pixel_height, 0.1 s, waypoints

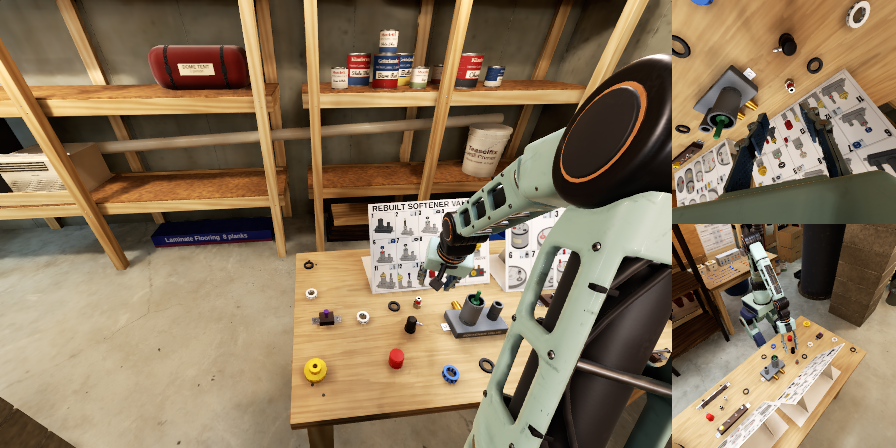R 275 545 527, 10 92 39, -95 -2 32, 56. Base. Camera 696, 0 56 83, 100 0 0

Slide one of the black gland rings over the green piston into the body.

R426281141492454478500 B500500500
